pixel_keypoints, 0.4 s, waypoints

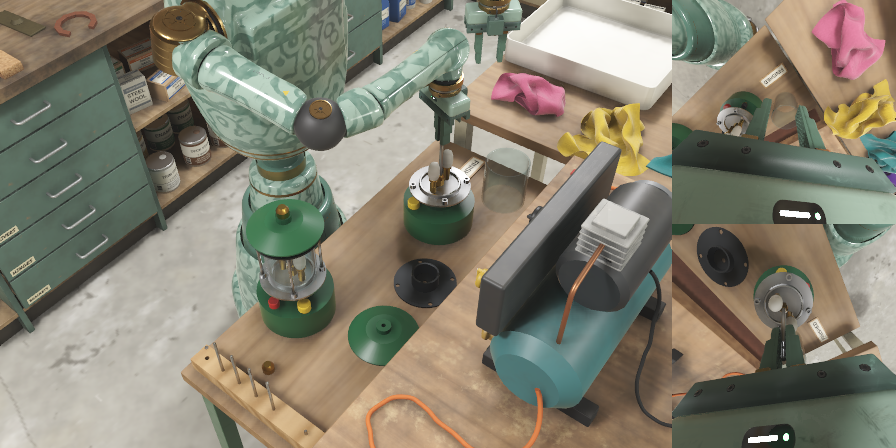R 220 -180 1488, 7 69 72, -48 -61 63, 7. L 335 -368 1580, 7 70 71, 100 -5 -4, 35. Base. Camera 1209, -6 -69 -72

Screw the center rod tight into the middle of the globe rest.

R606298499606374501602365498 L655174500 B500500500
